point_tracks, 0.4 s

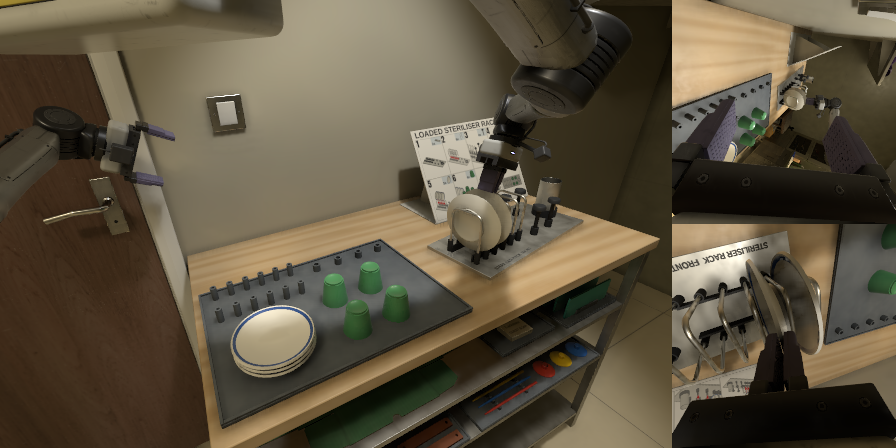R 366 -90 779, -23 94 26, -80 -4 -60, 5. L -378 -142 704, 78 15 61, 39 -88 -29, 94. Base. Camera 474, -6 -89 -45
0: (505.8, 135.4, 0.748)
1: (490.0, 186.1, 0.787)
2: (484.6, 185.1, 0.772)
10: (93.2, 141.0, 0.631)
11: (167.6, 132.4, 0.688)
12: (155.3, 181.5, 0.721)
base: (0.000, 0.000, 0.000)

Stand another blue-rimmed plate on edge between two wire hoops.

0: (504.9, 137.8, 0.752)
1: (489.1, 188.1, 0.789)
2: (484.8, 187.3, 0.778)
10: (93.3, 140.9, 0.631)
11: (167.6, 132.4, 0.688)
12: (155.4, 181.4, 0.721)
